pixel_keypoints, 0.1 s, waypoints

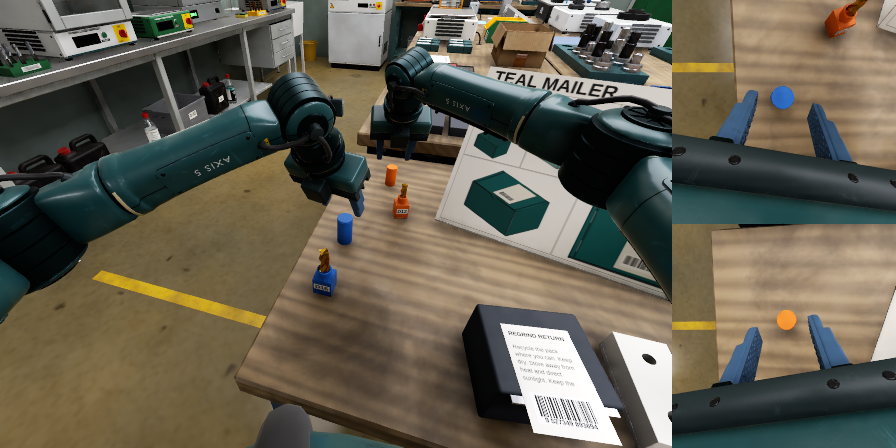R 128 -156 672, 6 39 92, 100 5 -8, 50. L 9 -36 517, 23 43 87, 87 31 -38, 55. Base. Camera 406, 0 -76 -65

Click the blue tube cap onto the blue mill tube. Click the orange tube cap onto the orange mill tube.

R562345530540399525569401526 L490415532525484529490466523 B500500500
